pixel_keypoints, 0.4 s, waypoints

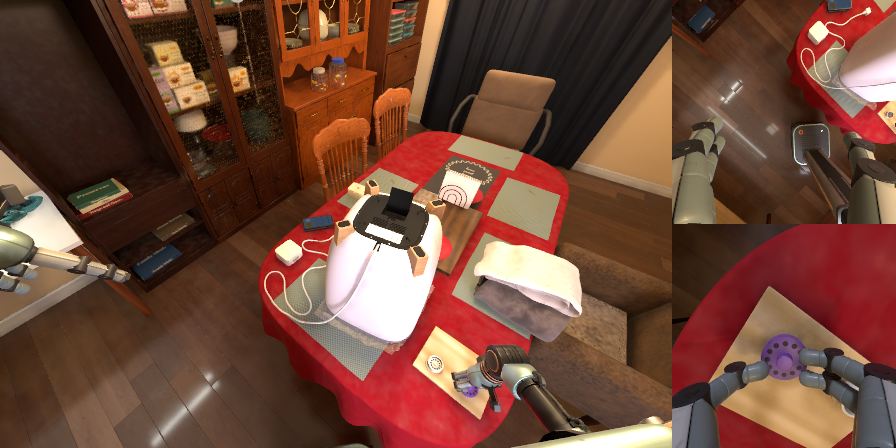R 407 490 782, 0 70 71, -100 -3 3, 28, tips 0 -23 130, 12 22 131, -12 22 130. L -407 82 395, 4 50 87, 100 -6 -1, 126, tips 0 75 145, 12 -74 147, -12 -74 147. Base. Camera 930, 0 -70 -71

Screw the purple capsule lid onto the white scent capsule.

R648724509638741509625741508t500500500i500500500m500499500 L141528501 B500500500
